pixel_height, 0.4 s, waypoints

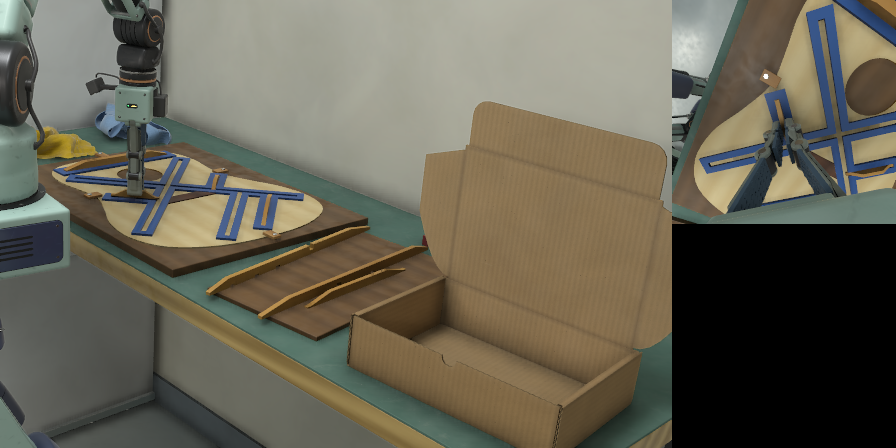R -311 583 1723, 0 100 -1, 1 1 100, 6. Base. Camera 633, 3 34 94, 100 -8 0

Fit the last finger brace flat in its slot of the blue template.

R135186043500500500494
